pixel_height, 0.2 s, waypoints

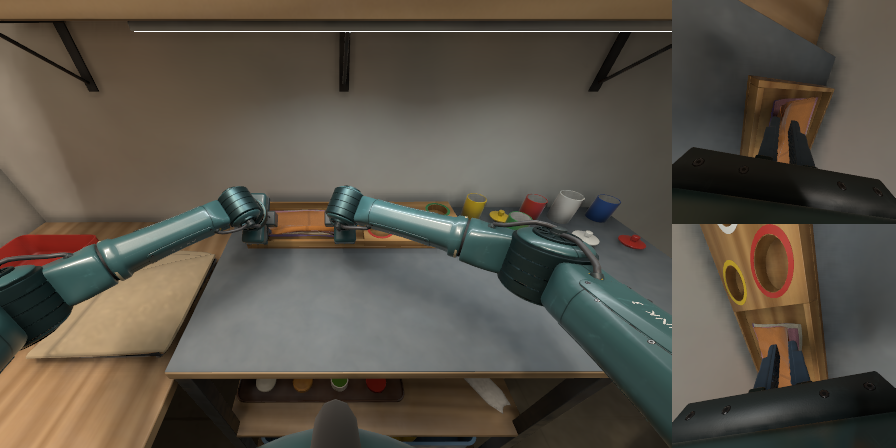R 21 428 539, 2 75 66, 1 66 -75, 14. L -182 429 539, -1 75 66, 0 -66 75, 14. Base. Head 0 38. Camera 481, 0 62 79, 100 0 0

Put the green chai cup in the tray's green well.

R343224073496500500500 L263225072498500500500 B500500500
